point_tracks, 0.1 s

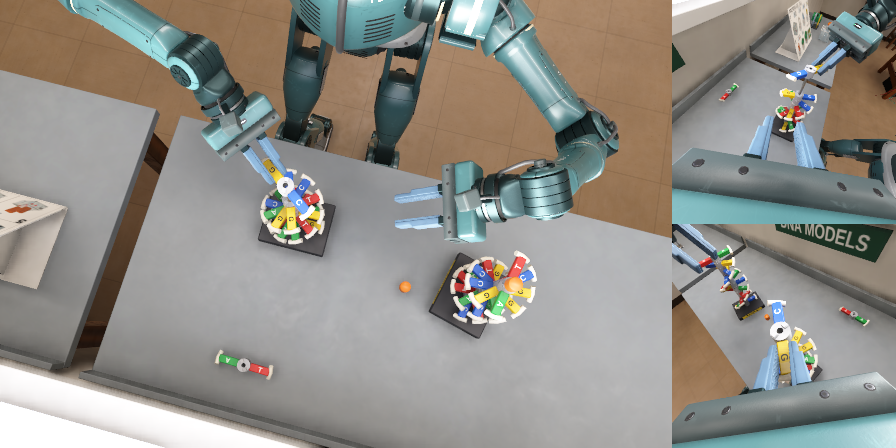R -104 -87 824, 47 69 55, -77 62 -14, 15. L 106 -20 773, -82 11 56, 1 -98 20, 30. Base. Camera 1110, 1 -20 -98
0: (230.8, 111.9, 0.758)
1: (281.0, 164.4, 0.826)
2: (264.5, 177.2, 0.822)
10: (478.8, 199.6, 0.705)
11: (402.9, 194.5, 0.778)
12: (403.5, 225.6, 0.768)
base: (0.000, 0.000, 0.000)

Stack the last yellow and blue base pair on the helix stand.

0: (230.7, 111.9, 0.759)
1: (277.0, 167.4, 0.826)
2: (267.5, 174.6, 0.824)
10: (478.8, 199.4, 0.705)
11: (402.9, 194.4, 0.778)
12: (403.4, 225.5, 0.768)
